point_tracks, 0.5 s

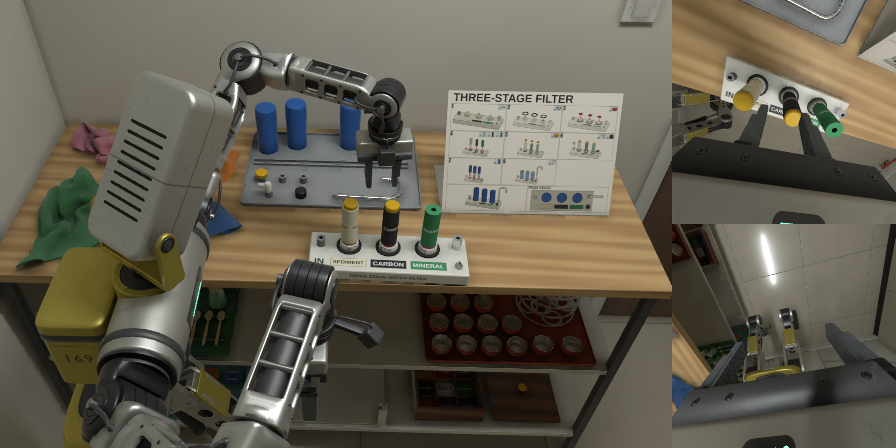R -36 229 955, -1 72 69, -1 69 -72, 110. L 97 -92 1361, 0 70 71, 100 -6 6, 44. Base. Camera 1938, 1 -72 -69
0: (309.9, 327.4, 0.871)
1: (312.7, 340.4, 1.001)
2: (309.1, 415.7, 0.908)
10: (383.7, 134.7, 1.275)
11: (395.4, 178.9, 1.362)
12: (365.6, 180.5, 1.359)
base: (0.000, 0.000, 0.000)

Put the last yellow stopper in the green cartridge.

0: (309.7, 327.1, 0.872)
1: (312.6, 340.1, 1.002)
2: (308.9, 415.4, 0.908)
10: (337.7, 128.3, 1.347)
11: (348.2, 164.2, 1.449)
12: (321.0, 169.2, 1.436)
